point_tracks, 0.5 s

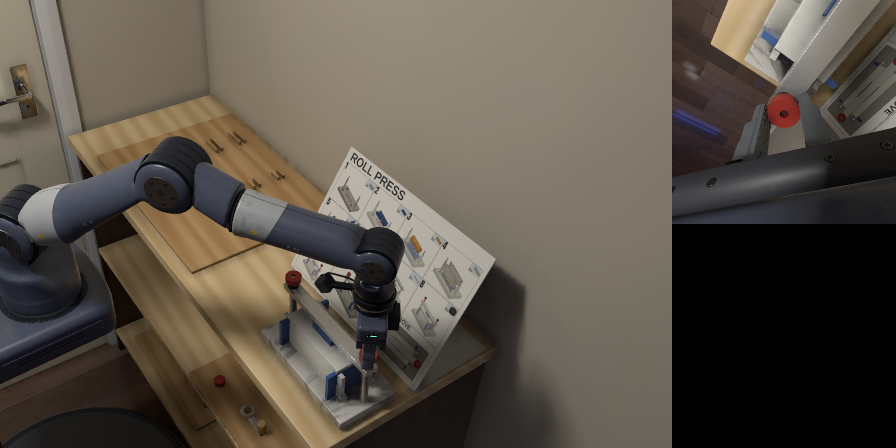R 54 221 1264, -4 77 63, 5 -63 77, 31. Base. Camera 1122, 4 -77 -63
0: (372.3, 303.1, 1.188)
1: (366.5, 364.2, 1.244)
2: (367.2, 341.4, 1.284)
base: (0.000, 0.000, 0.000)

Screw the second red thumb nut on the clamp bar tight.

0: (372.9, 302.7, 1.188)
1: (378.5, 365.2, 1.243)
2: (357.1, 339.3, 1.286)
